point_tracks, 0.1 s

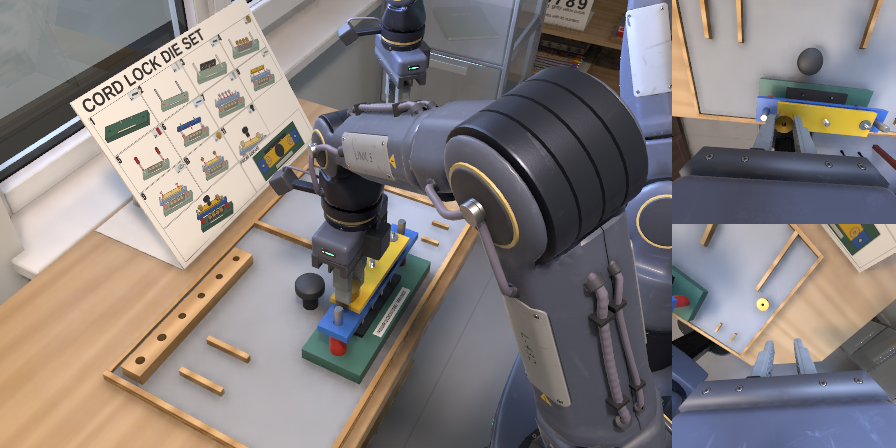R 102 -193 1079, 0 74 67, -28 -64 71, 28. L 18 78 822, 0 74 67, 47 -59 65, 25. Base. Camera 740, 0 -74 -67
0: (400.1, 42.2, 0.998)
1: (400.4, 116.0, 1.061)
2: (390.4, 101.4, 1.096)
10: (350.3, 213.7, 0.742)
11: (356.7, 272.4, 0.837)
12: (340.7, 295.6, 0.807)
base: (0.000, 0.000, 0.000)

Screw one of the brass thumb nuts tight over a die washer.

0: (400.2, 42.2, 0.998)
1: (400.4, 116.0, 1.061)
2: (390.4, 101.4, 1.096)
10: (350.5, 214.1, 0.742)
11: (361.0, 278.3, 0.830)
12: (335.6, 289.9, 0.815)
